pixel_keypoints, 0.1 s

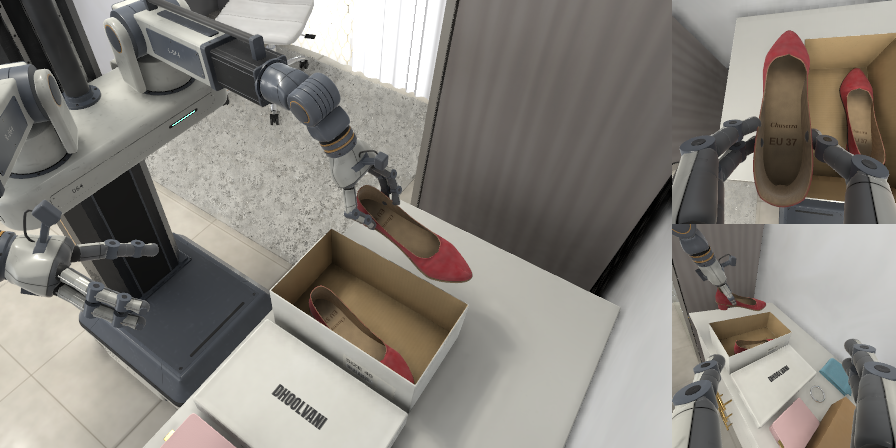R -252 71 650, 92 21 34, 21 47 -86, 126, tips 0 -75 146, 12 74 147, -12 74 147. L 81 -26 933, 48 71 52, -59 70 -41, 46, tips 0 32 145, 12 -33 147, -12 -30 146. Camera 891, 0 -66 -75

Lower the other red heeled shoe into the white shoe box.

R203555500312537500298632500 L489427472514515479530485472t500469488i500527492m500524493
